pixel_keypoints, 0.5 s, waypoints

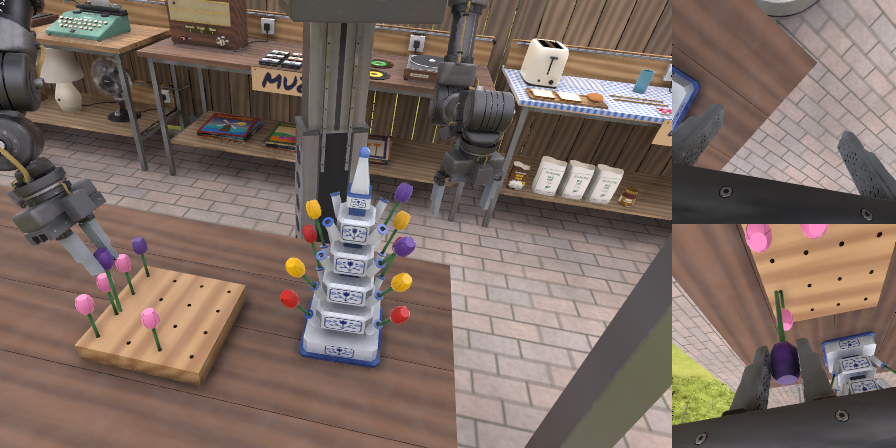R -373 58 657, 37 82 43, 20 -53 83, 26. L 264 -39 878, -7 80 59, 96 -11 26, 110. Camera 691, 7 -81 -59

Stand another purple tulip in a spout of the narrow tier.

R261407484307514493315496489 L637395500
